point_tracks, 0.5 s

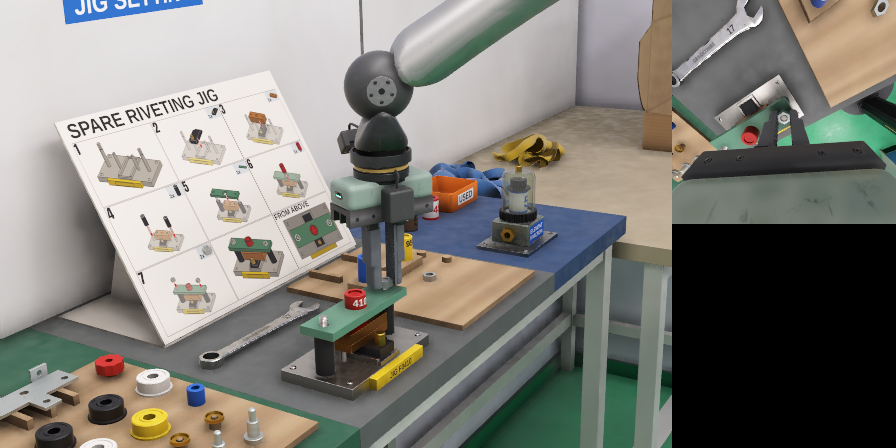R 56 60 1151, 4 95 30, 88 -18 44, 16. Camera 495, -4 -95 -30
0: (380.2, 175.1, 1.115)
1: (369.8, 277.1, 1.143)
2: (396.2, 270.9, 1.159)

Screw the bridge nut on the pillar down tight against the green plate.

0: (380.6, 175.0, 1.115)
1: (375.9, 272.4, 1.157)
2: (390.4, 275.4, 1.146)
